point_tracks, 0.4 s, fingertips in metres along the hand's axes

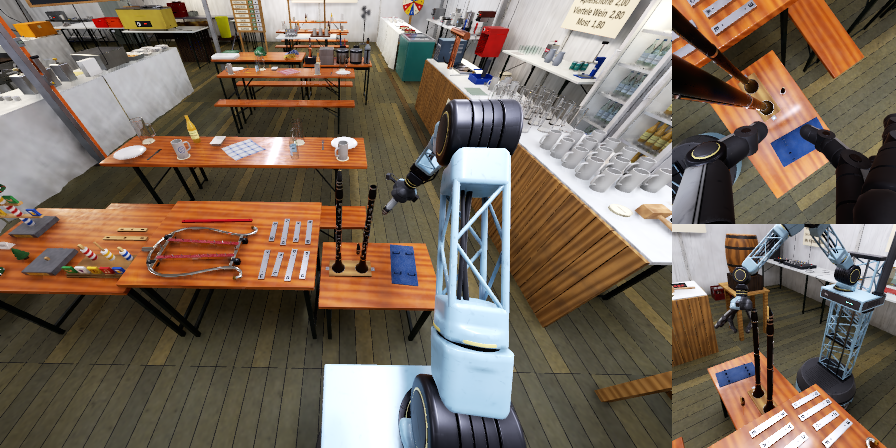R 253 -79 1115, -29 48 82, 63 -55 55, 43, tips 0 -34 176, 30 125 157, 0 32 178, -30 125 157. Base. Camera 1207, 0 -70 -71
0: (402.1, 191.0, 1.016)
1: (385.2, 209.7, 1.098)
2: (392.0, 202.8, 1.133)
3 thumb: (0.000, -0.034, 0.176)
4 index: (0.030, 0.125, 0.157)
5 middle: (0.000, 0.032, 0.178)
6 ring: (-0.030, 0.125, 0.157)
base: (0.000, 0.000, 0.000)

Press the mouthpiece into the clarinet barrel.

0: (397.3, 201.7, 1.124)
1: (382.3, 219.3, 1.198)
2: (386.3, 211.6, 1.237)
3 thumb: (0.000, -0.036, 0.176)
6 ring: (-0.030, 0.125, 0.156)
